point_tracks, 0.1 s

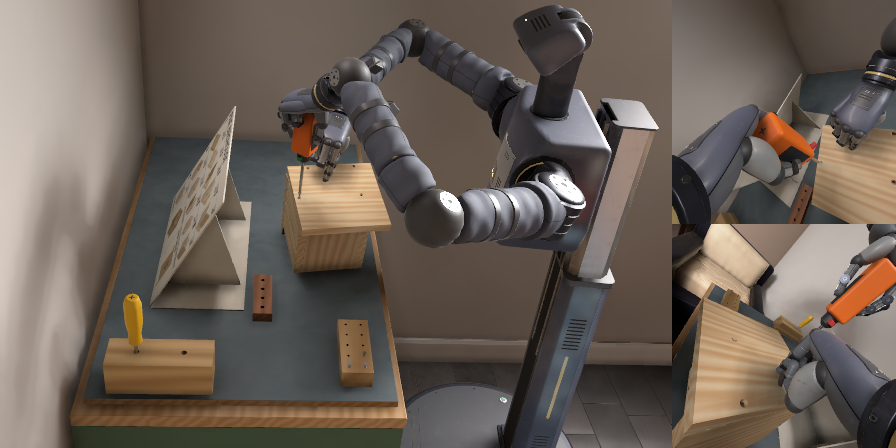R -21 -107 1753, -27 92 28, -23 22 -95, 0, tips 21 44 80, 17 51 125, 7 43 74, -10 40 66, -22 39 59. L -65 -178 1591, -10 71 69, 76 50 -41, 35, tips 20 -20 124, 23 -71 125, 5 -69 124, -10 -43 56, -22 -42 51. Base. Camera 1093, 8 -83 -55
0: (340.4, 122.3, 1.720)
1: (326.6, 173.8, 1.762)
2: (324.4, 175.3, 1.743)
3: (0.021, 0.044, 0.080)
4: (0.017, 0.051, 0.125)
5: (0.007, 0.043, 0.074)
6: (-0.010, 0.040, 0.066)
7: (-0.022, 0.039, 0.059)
10: (307.1, 83.7, 1.508)
11: (312.8, 140.2, 1.580)
12: (292.2, 127.5, 1.602)
13: (0.020, -0.020, 0.124)
14: (0.023, -0.071, 0.125)
15: (0.005, -0.069, 0.124)
16: (-0.010, -0.043, 0.056)
17: (-0.022, -0.042, 0.051)
base: (0.000, 0.000, 0.000)

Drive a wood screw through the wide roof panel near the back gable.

0: (338.0, 126.4, 1.726)
1: (325.2, 177.6, 1.770)
2: (322.9, 179.2, 1.751)
3: (0.021, 0.045, 0.080)
4: (0.016, 0.050, 0.124)
10: (303.2, 92.7, 1.522)
11: (307.2, 147.0, 1.596)
12: (292.4, 138.0, 1.613)
13: (0.018, -0.054, 0.113)
14: (0.022, -0.054, 0.121)
15: (0.005, -0.055, 0.120)
17: (-0.021, -0.041, 0.052)
